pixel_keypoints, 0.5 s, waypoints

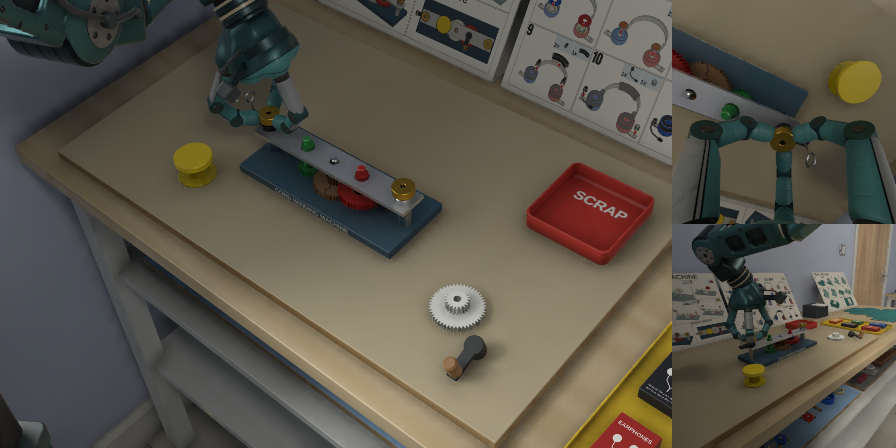R -83 -130 1265, 9 68 72, -68 -49 55, 21, tips 0 -20 136, 16 9 135, -15 9 135. Base. Camera 894, -9 -68 -72

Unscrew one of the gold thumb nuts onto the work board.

R418229500444344507423345492t500503498i498499498m503498498 B500500499
